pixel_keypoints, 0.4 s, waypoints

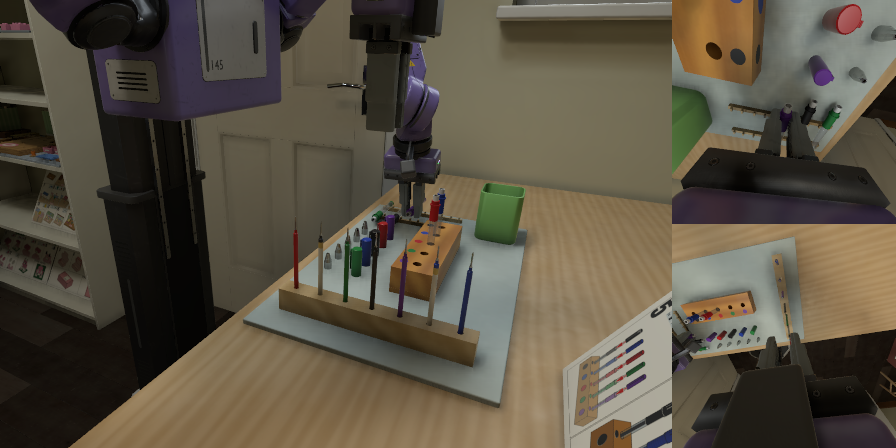R 52 -111 445, -2 93 37, -42 33 -85, 20. L 150 -30 842, 9 83 55, -91 -15 38, 14. Base. Camera 333, 2 -93 -37

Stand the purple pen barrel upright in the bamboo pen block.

R556147501554336501542342501 L569341509570438443581437455 B500500500
